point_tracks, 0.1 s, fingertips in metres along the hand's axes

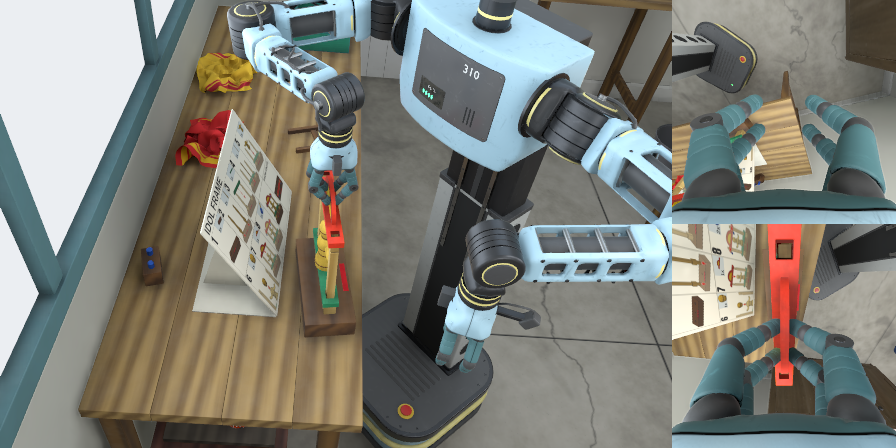R -10 -61 1171, -6 67 74, 99 -5 13, 1, tips 19 -8 130, 19 9 131, -19 9 131, -19 -8 130. L 187 188 943, -7 68 73, -32 68 -66, 43, tips 19 30 131, 19 -30 131, -19 -30 131, -19 30 131. Base. Camera 1098, 7 -70 -71
0: (333.5, 143.0, 1.083)
1: (324.7, 191.5, 1.170)
2: (335.3, 191.0, 1.173)
3 thumb: (0.019, -0.008, 0.130)
4 index: (0.019, 0.009, 0.131)
5 middle: (-0.019, 0.009, 0.131)
6 ring: (-0.019, -0.008, 0.130)
10: (474.9, 299.1, 0.856)
11: (452.2, 361.8, 0.922)
12: (459.8, 328.5, 0.965)
13 thumb: (0.019, 0.030, 0.131)
14 index: (0.019, -0.030, 0.131)
15 middle: (-0.019, -0.030, 0.131)
16 ring: (-0.019, 0.030, 0.131)
base: (0.000, 0.000, 0.000)

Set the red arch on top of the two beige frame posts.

0: (332.9, 148.9, 1.092)
1: (324.2, 196.6, 1.179)
2: (334.5, 196.1, 1.182)
3 thumb: (0.019, 0.019, 0.113)
4 index: (0.019, -0.032, 0.095)
5 middle: (-0.019, -0.032, 0.095)
6 ring: (-0.019, 0.033, 0.095)
10: (474.9, 299.0, 0.856)
11: (452.2, 362.0, 0.922)
12: (459.8, 328.5, 0.965)
15 middle: (-0.019, -0.031, 0.131)
